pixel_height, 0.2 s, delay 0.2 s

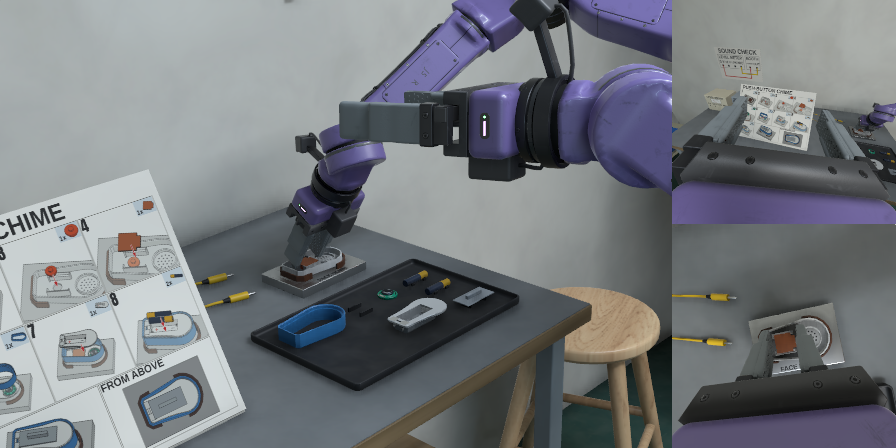R -71 639 1489, -35 86 37, 73 0 68, 33. L 32 259 875, -85 8 52, 53 17 83, 94. Base. Camera 684, -2 37 93, 100 4 0

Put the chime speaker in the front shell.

R314235071500479499490 L388113426 B500500500
